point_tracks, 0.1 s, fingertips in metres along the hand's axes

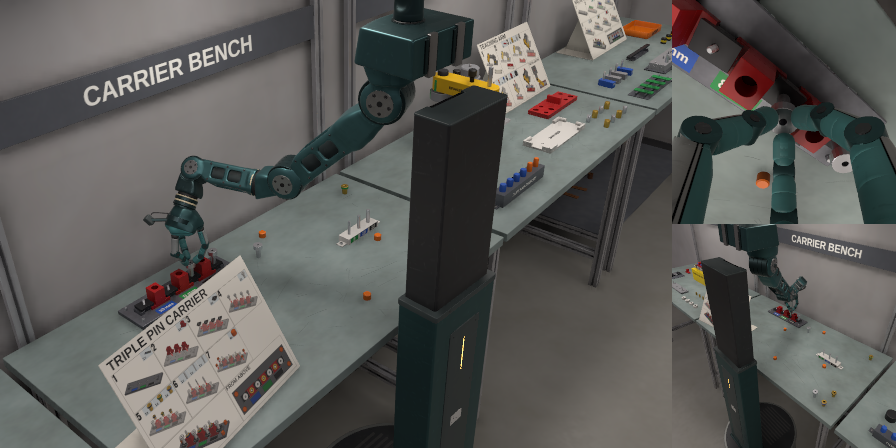R -392 91 1953, 1 86 52, 50 -45 74, 14, tips 0 -14 152, 14 8 152, -14 8 153. Base. Camera 1174, -1 -85 -52
0: (182.9, 218.5, 1.891)
1: (184.0, 260.3, 1.940)
2: (192.3, 254.0, 1.965)
3 thumb: (0.000, -0.014, 0.152)
4 index: (0.014, 0.008, 0.152)
5 middle: (-0.014, 0.008, 0.153)
base: (0.000, 0.000, 0.000)

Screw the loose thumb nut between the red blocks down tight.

0: (183.0, 221.5, 1.895)
1: (183.4, 262.5, 1.946)
2: (193.6, 257.2, 1.968)
3 thumb: (0.000, -0.015, 0.153)
4 index: (0.013, 0.007, 0.153)
5 middle: (-0.013, 0.007, 0.153)
